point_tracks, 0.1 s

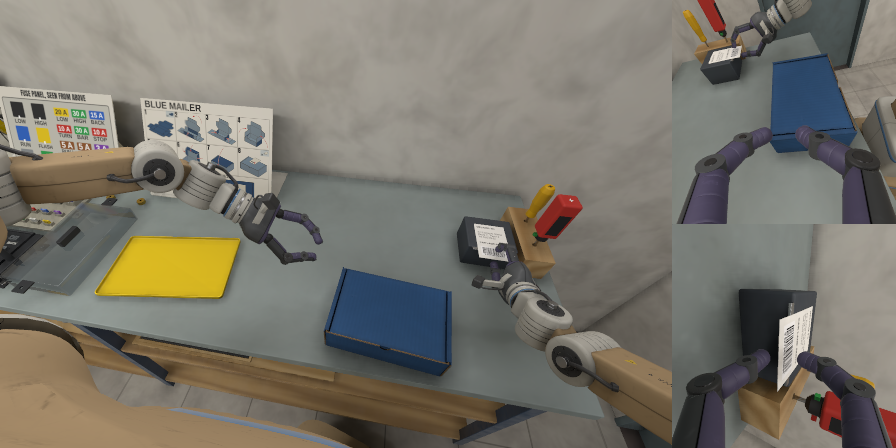R 392 83 710, 18 -37 91, 8 -92 -38, 26, tips 0 -22 146, 0 21 146. L -46 46 587, 81 48 32, -26 80 -55, 22, tips 0 20 146, 0 -19 147. Base. Head 25 47. Camera 1508, 0 -68 -73
0: (515.2, 284.8, 0.601)
1: (493.6, 265.3, 0.719)
2: (499.1, 248.8, 0.701)
3: (0.000, -0.022, 0.146)
4: (0.000, 0.021, 0.146)
10: (258.3, 216.7, 0.548)
11: (308.7, 255.1, 0.576)
12: (315.0, 237.5, 0.599)
13: (0.000, 0.020, 0.146)
14: (0.000, -0.019, 0.147)
base: (0.000, 0.000, 0.000)
head: (0.436, 0.820)

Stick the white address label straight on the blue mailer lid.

0: (515.2, 284.9, 0.600)
1: (494.1, 263.6, 0.717)
2: (498.4, 250.6, 0.703)
3: (0.000, -0.016, 0.146)
4: (0.000, 0.017, 0.147)
10: (258.3, 216.7, 0.548)
11: (308.8, 255.1, 0.576)
12: (315.0, 237.5, 0.599)
head: (0.438, 0.820)
